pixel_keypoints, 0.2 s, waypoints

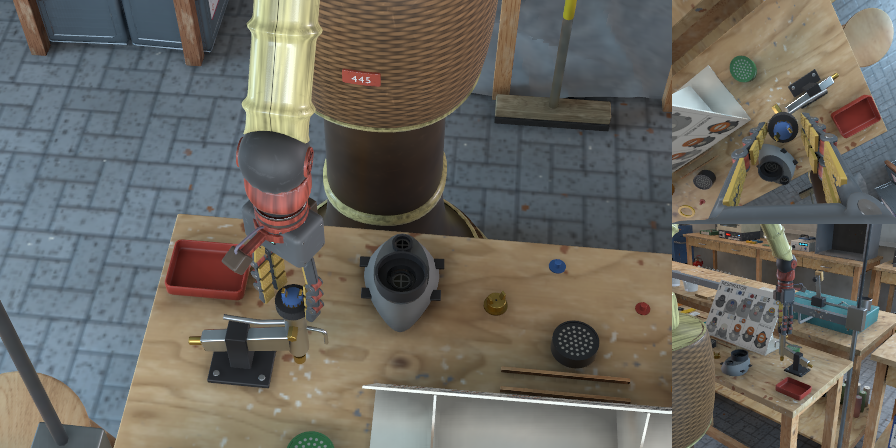R -58 93 1469, 4 61 79, -79 -47 40, 54. Camera 1405, -4 -61 -79

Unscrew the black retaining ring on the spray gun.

R449525500477628499435584500
